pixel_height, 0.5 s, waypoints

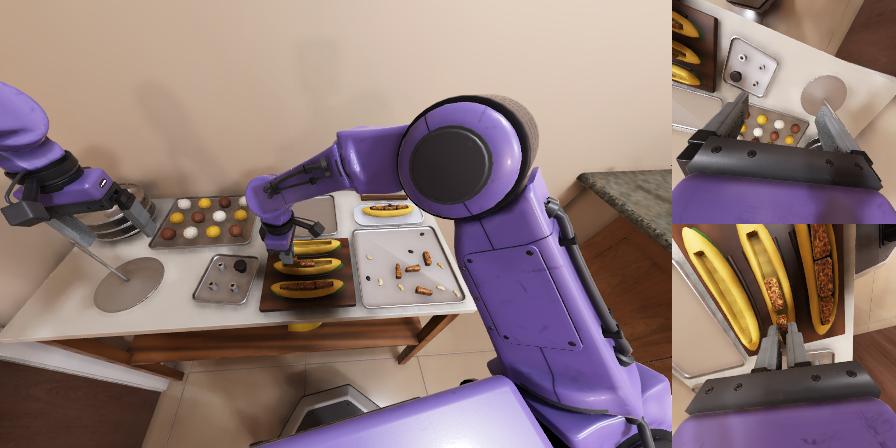R -125 496 332, -1 100 0, -5 0 -100, 13. L -407 326 270, 0 100 0, -98 0 -22, 94. Base. Camera 591, 0 74 67, 100 0 0

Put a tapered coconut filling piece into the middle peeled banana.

R289260069499501500499 L117232265 B500500500
